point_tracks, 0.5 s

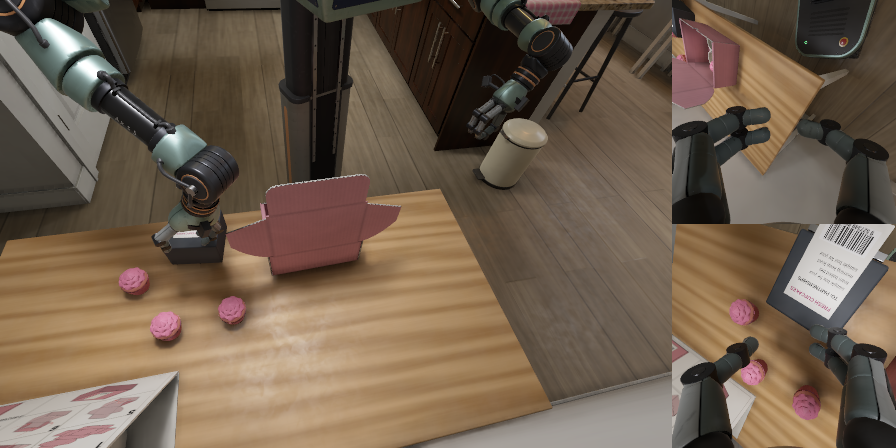R -312 35 685, -49 48 73, 71 -27 65, 57, tips 0 -37 145, 12 36 147, -12 36 147. L 357 -223 844, -53 72 45, 64 -1 77, 26, tips 0 22 129, 12 -21 130, -12 -21 130. Base. Camera 1506, 6 -58 -81
0: (195.2, 210.8, 0.597)
1: (165.8, 245.8, 0.660)
2: (202.8, 234.5, 0.710)
3: (0.000, -0.037, 0.145)
4: (0.012, 0.036, 0.147)
5: (-0.012, 0.036, 0.147)
10: (509.8, 94.3, 0.791)
11: (476.8, 138.0, 0.862)
12: (471.1, 134.5, 0.827)
13: (0.000, 0.022, 0.129)
14: (0.012, -0.021, 0.130)
15: (-0.012, -0.021, 0.130)
base: (0.000, 0.000, 0.000)

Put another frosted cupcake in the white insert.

0: (183.6, 256.4, 0.538)
1: (170.9, 293.8, 0.617)
2: (211.6, 277.3, 0.652)
3: (0.000, -0.038, 0.145)
10: (509.7, 94.2, 0.791)
11: (476.7, 137.9, 0.862)
12: (471.1, 134.4, 0.827)
13: (0.000, 0.022, 0.130)
